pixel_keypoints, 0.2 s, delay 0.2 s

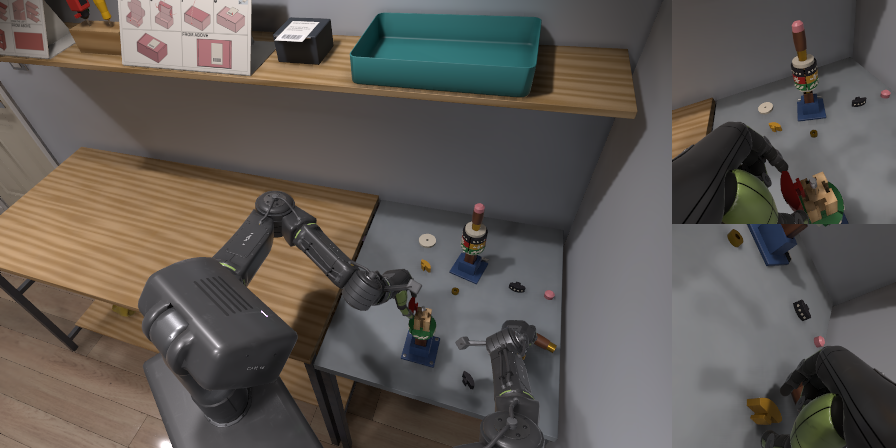R 467 328 1135, 42 70 58, 31 -71 63, 25, tips 15 19 124, 15 74 125, 6 44 75, -10 40 66, -21 39 59. L 182 190 1062, 46 68 57, -26 72 -65, 28, tips 15 -16 125, 15 -74 126, 6 -43 73, -10 -40 65, -21 -39 59. Base. Camera 1889, -11 -69 -72

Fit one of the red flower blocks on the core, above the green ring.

R669648500678701498679674502t500499500i500500501m500501500r500500500l500500500 L556571505572627507576607501t500498500i500502500m500500500r500500500l500500500 B500500500
